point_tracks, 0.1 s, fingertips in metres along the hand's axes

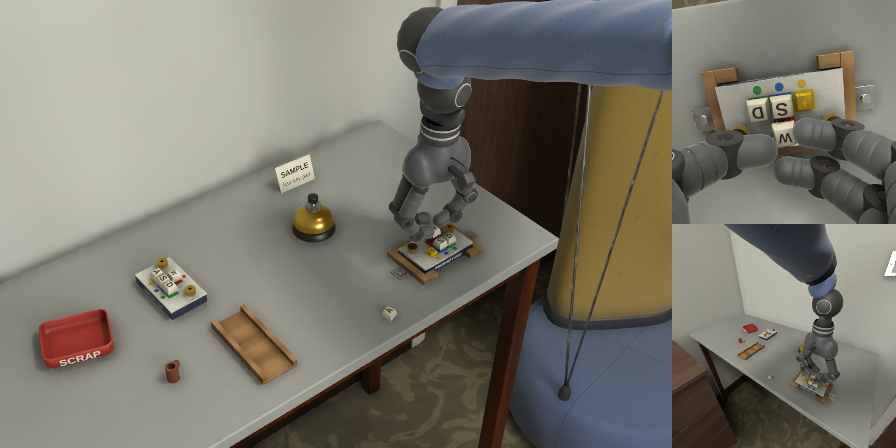R 156 5 1361, 0 77 63, -90 28 -34, 3, tips 0 -16 159, 15 15 161, -15 3 158. Camera 919, 0 -77 -64
0: (435.5, 166.6, 1.284)
1: (436.0, 224.3, 1.364)
2: (423.9, 228.3, 1.357)
3 thumb: (0.000, -0.016, 0.159)
4 index: (0.015, 0.015, 0.161)
5 middle: (-0.015, 0.003, 0.158)

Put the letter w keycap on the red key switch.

0: (434.6, 170.2, 1.289)
1: (434.2, 227.7, 1.368)
2: (423.8, 231.2, 1.361)
3 thumb: (0.000, -0.012, 0.157)
4 index: (0.015, 0.009, 0.158)
5 middle: (-0.015, 0.004, 0.158)
